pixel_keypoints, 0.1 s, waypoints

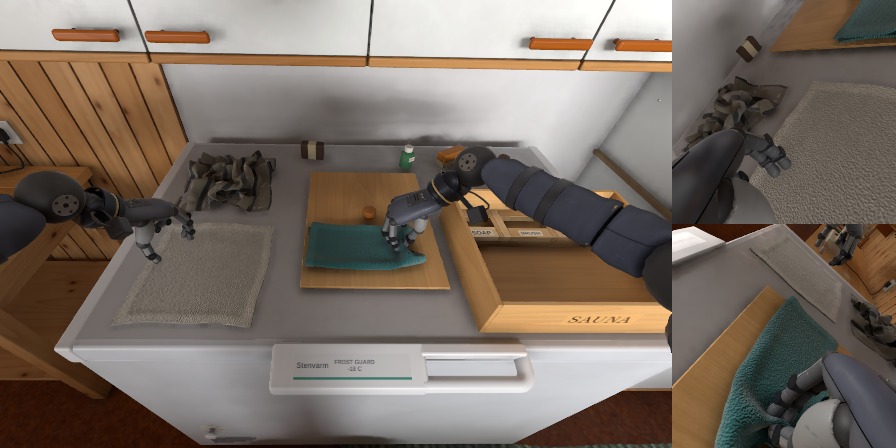R 142 43 679, -2 71 71, -100 -2 -1, 3, tips 14 37 124, 23 54 126, 6 55 125, -10 40 63, -21 39 57. L -333 43 624, -2 71 71, -50 61 -62, 59, tips 15 -10 125, 24 -84 125, 6 -84 125, -10 -40 66, -21 -39 60. Base. Head 0 45. Camera 541, 2 -71 -71

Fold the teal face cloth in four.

R574463494567525495560525495t508544474i495477488m498479487r500500496l500500498 L312462502319551498353510504t500500499m499499500r500500500l500499499 B500500500 E505496
